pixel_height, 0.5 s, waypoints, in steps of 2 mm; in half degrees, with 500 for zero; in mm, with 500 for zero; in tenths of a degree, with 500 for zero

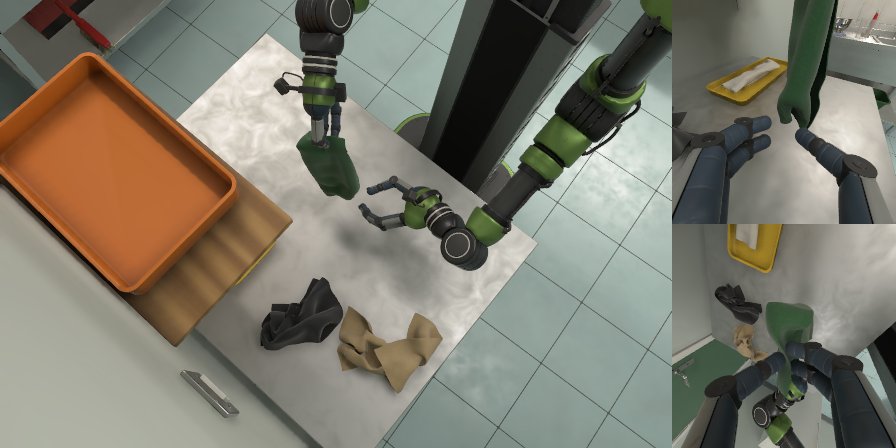R -23 1023 468, 8 92 -39, 25 36 90, 1, tips 0 -7 142, 12 10 144, -12 12 145. L 68 1189 406, -87 40 28, 31 0 95, 25, tips 0 21 145, 12 -22 146, -12 -21 146. Base. Camera 2141, 0 96 28, 100 0 0

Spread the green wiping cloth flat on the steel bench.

R325140559501499501499t500516491i500486494m500484493 L351197473501518502502t500502501i500500500m500499500 B500500500
